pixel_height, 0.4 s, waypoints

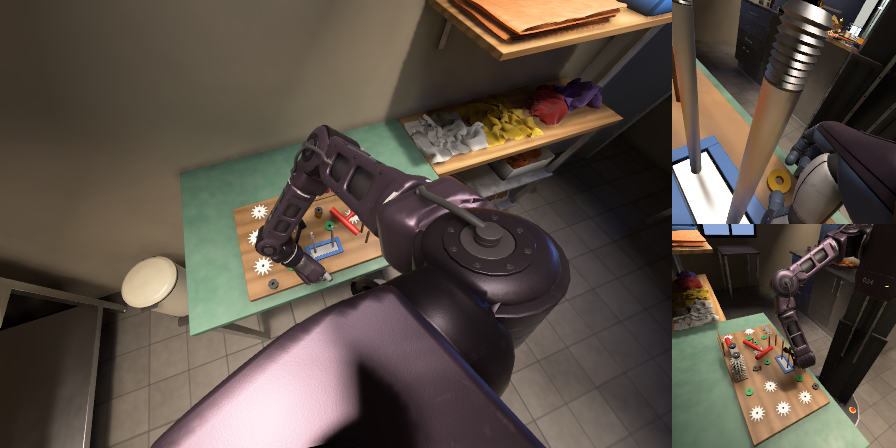R -40 688 220, 24 94 24, 69 1 -72, 19, tips 14 18 90, 14 61 92, 5 37 63, -8 34 55, -18 33 50. Base. Head -39 62. Camera 712, 0 88 48, 100 0 0

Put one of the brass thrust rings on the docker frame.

R323267021500475497501t500499501i500500500m500499500r500500500l500500500 B500500500
